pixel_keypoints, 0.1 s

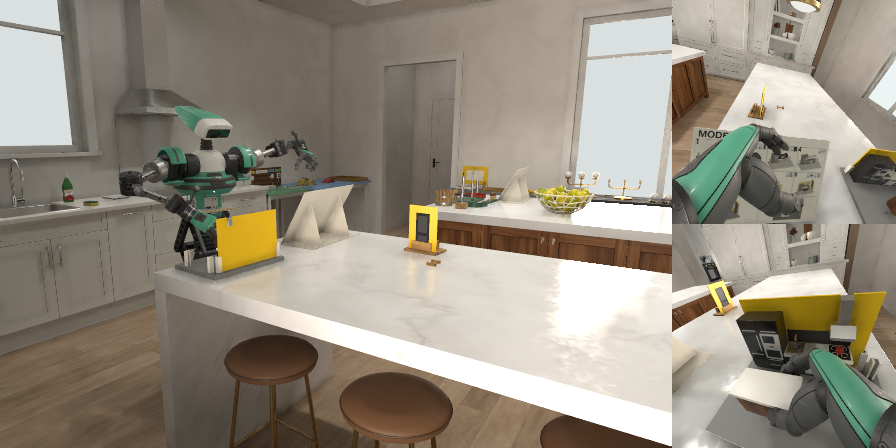R -468 37 1911, 42 60 68, 79 12 -60, 39, tips 16 19 124, 23 72 125, 6 72 125, -10 43 56, -22 42 51. L -163 -283 2341, -27 77 -57, -93 -7 35, 64, tips 15 -7 124, 24 -86 125, 6 -86 125, -10 -40 66, -22 -40 59. Base. Camera 519, 0 -98 -19

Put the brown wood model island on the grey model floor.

R369493501383518499389521504t502520496i499490498m500490497r500500500l500500500 L474391500459415501476416499t500500500i500500500m500500500r500500500l500500499 B500500500
